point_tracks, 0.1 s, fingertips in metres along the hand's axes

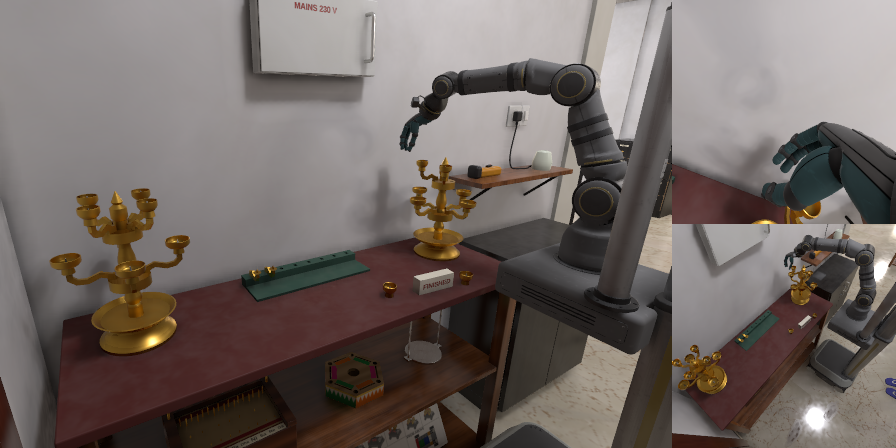R 221 -239 1213, -22 94 24, -29 -30 91, 22, tips 13 22 105, 20 57 106, 5 57 105. Base. Camera 523, 1 -95 -32
0: (416.7, 106.9, 1.184)
1: (409.3, 147.0, 1.194)
2: (403.2, 145.3, 1.233)
3 thumb: (0.013, 0.022, 0.105)
4 index: (0.020, 0.057, 0.106)
5 middle: (0.005, 0.057, 0.105)
base: (0.000, 0.000, 0.000)

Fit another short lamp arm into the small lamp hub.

0: (416.6, 106.9, 1.184)
1: (409.2, 147.0, 1.194)
2: (403.1, 145.4, 1.232)
4 index: (0.019, 0.057, 0.105)
5 middle: (0.005, 0.056, 0.105)
base: (0.000, 0.054, -0.002)
